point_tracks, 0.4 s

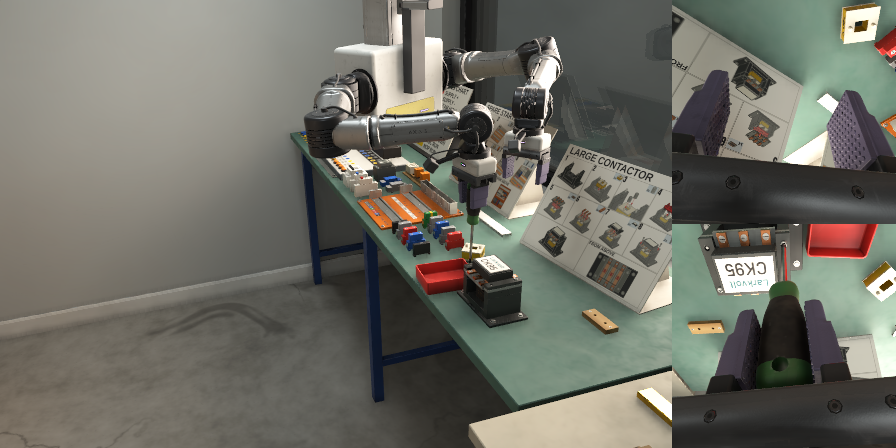R 306 -55 1332, 7 91 41, -39 -35 85, 31. L 456 -118 1444, 3 93 36, -72 -23 65, 75. Base. Camera 763, -7 -91 -40
0: (473.3, 146.5, 1.282)
1: (478.8, 201.9, 1.310)
2: (465.3, 194.6, 1.353)
10: (527.5, 125.0, 1.400)
11: (505.5, 170.8, 1.475)
12: (541.8, 177.7, 1.413)
base: (0.000, 0.000, 0.000)

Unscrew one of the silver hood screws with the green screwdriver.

0: (472.0, 147.4, 1.287)
1: (475.4, 199.1, 1.333)
2: (466.3, 199.1, 1.337)
10: (527.6, 125.0, 1.400)
11: (505.6, 170.7, 1.475)
12: (541.9, 177.7, 1.413)
